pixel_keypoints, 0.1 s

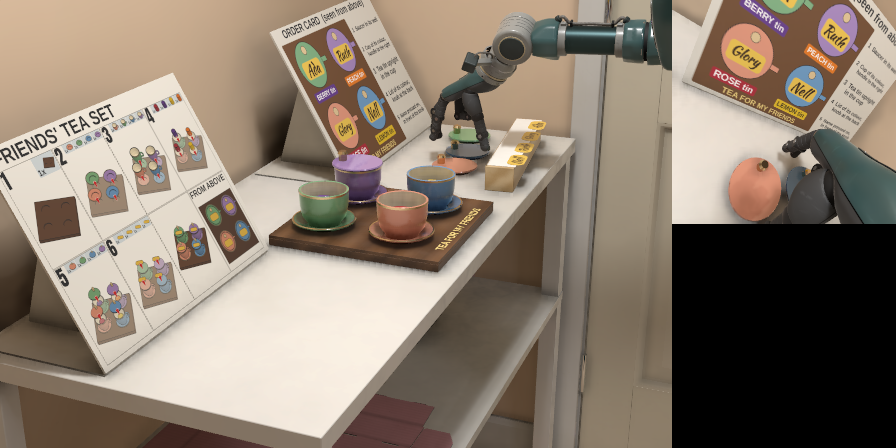R 226 -156 2026, 2 93 36, -72 -24 65, 96, tips 15 -10 124, 23 102 125, 7 103 125, -10 40 66, -22 39 60. Base. Camera 1433, -2 -93 -36

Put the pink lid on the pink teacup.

R621286500643390501596373499t500500500i500501500m500499500r500500500l500500500 B500500500
